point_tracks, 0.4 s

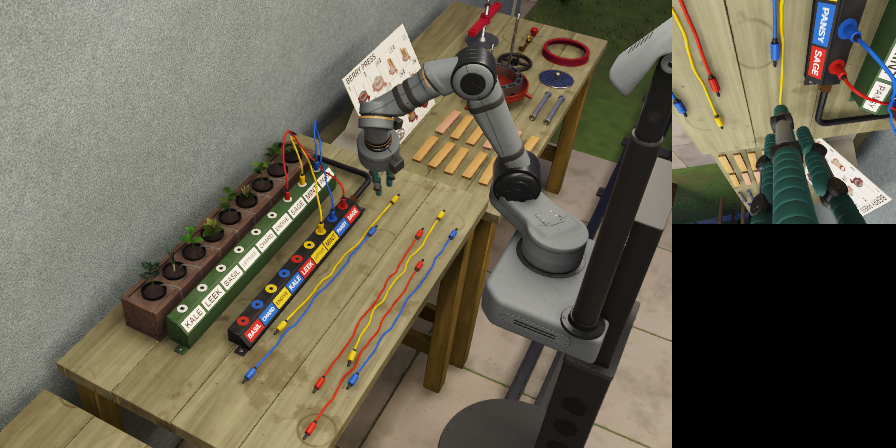R 115 -102 2039, 8 46 88, -97 22 -2, 28. Base. Camera 1417, 3 -75 -66
0: (378.3, 157.8, 1.933)
1: (389.2, 181.0, 2.039)
2: (371.0, 185.1, 2.038)
base: (0.000, 0.000, 0.000)

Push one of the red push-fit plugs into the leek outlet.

0: (376.2, 195.7, 1.891)
1: (395.2, 204.7, 1.999)
2: (380.1, 216.3, 2.002)
